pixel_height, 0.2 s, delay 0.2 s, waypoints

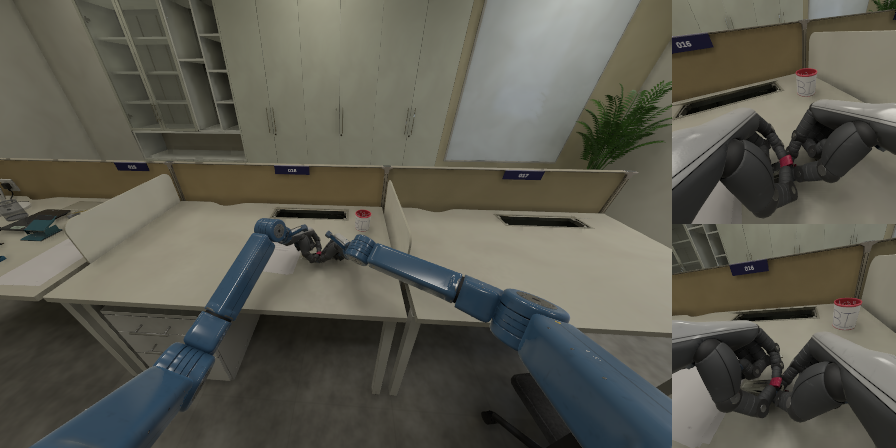R -63 635 736, -64 75 15, 22 0 98, 0, tips 21 54 175, 23 75 177, 9 61 92, -14 58 82, -30 58 75. L -75 632 740, 46 89 -6, -14 0 -99, 2, tips 25 -48 154, 28 -79 156, 9 -62 92, -14 -58 82, -31 -58 74. Camera 655, 0 53 85, 100 0 0

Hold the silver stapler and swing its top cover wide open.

R320252042499500500501t504525490i506473487m500502497r500502497l500501498 L317252043499501500498t502483492i502515492m500498498r500498498l500500499
